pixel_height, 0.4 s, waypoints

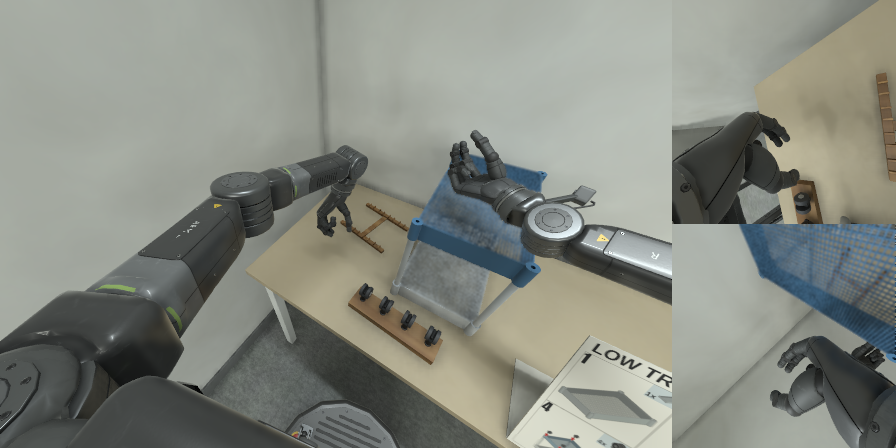R 271 238 467, -36 -61 71, -6 77 63, 36, tips 15 22 124, 23 72 125, 6 72 125, -10 40 66, -22 39 60. L 9 549 514, 33 89 -32, 91 -39 -13, 44, tips 15 -17 125, 24 -76 126, 6 -76 125, -10 -40 66, -21 -39 59. Base. Head 19 45. Camera 719, 0 71 70, 100 0 0

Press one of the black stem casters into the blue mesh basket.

R467142481500500500499t500499500i500500500m500500500r500500500l500500500 L338229169500500500499t500499500i500500500m500500500r500500500l500500500 B501592443
